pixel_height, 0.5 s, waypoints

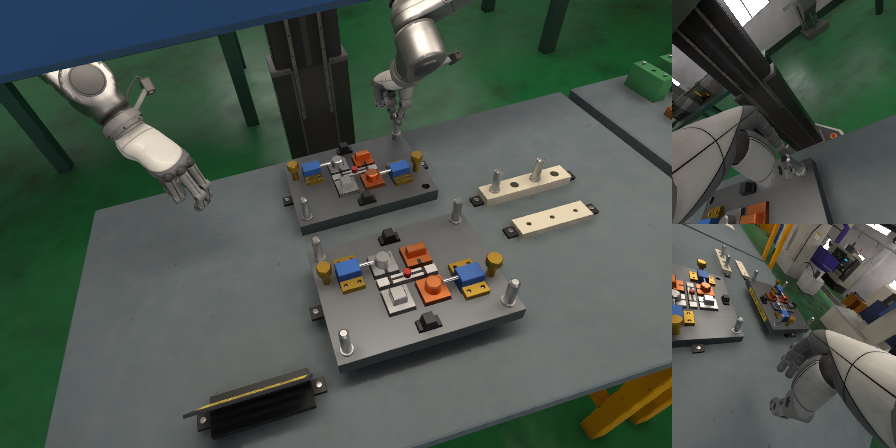R -326 488 538, 0 100 0, 81 0 -58, 40, tips 14 23 134, 26 79 135, 7 79 135, -11 43 71. L 77 550 821, 0 100 1, 46 1 -89, 2, tips 16 -37 134, 17 -62 135, 7 -49 68, -11 -47 60. Base. Camera 643, -8 74 67, 99 11 0

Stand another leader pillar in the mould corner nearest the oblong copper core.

R190195155500500500501t500499500i500501500m501500500r500500500 L394121077500500500498t503468486i507534482m500500500r500500500 B500500500
